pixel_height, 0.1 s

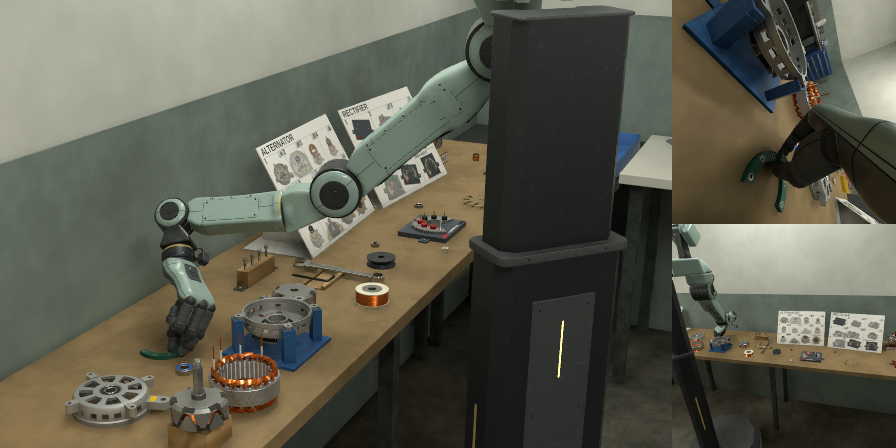R -303 864 1833, -34 87 -35, 69 -2 -72, 0, tips 19 43 149, 21 72 150, 8 53 87, -13 49 77. Base. Camera 884, 0 32 95, 100 0 0

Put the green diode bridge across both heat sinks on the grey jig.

R177344021500500500501t501512496i502489496m500500496r500500497 B500500500
